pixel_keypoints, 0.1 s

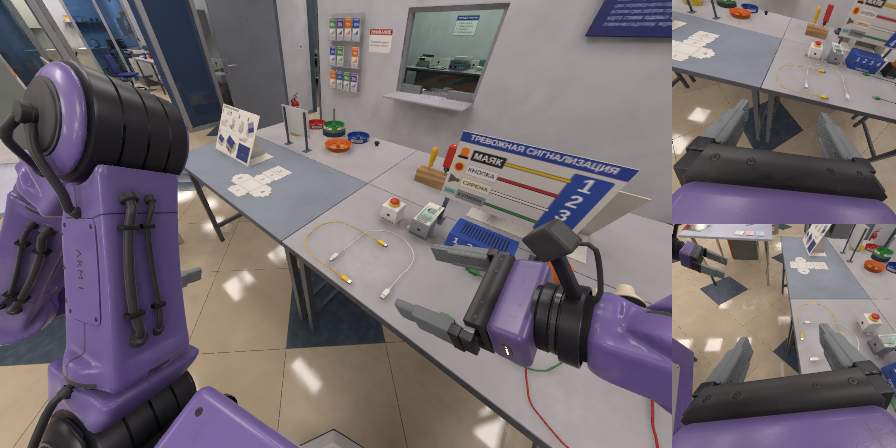R 126 78 314, -59 -7 80, 64 -65 41, 94. L -337 85 490, 54 -16 83, 80 40 -44, 94. Base. Head 25 41. Camera 1468, 0 -75 -66

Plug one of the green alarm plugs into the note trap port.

R703633497569632498607540498 L272587501361575501335538500 B503500501
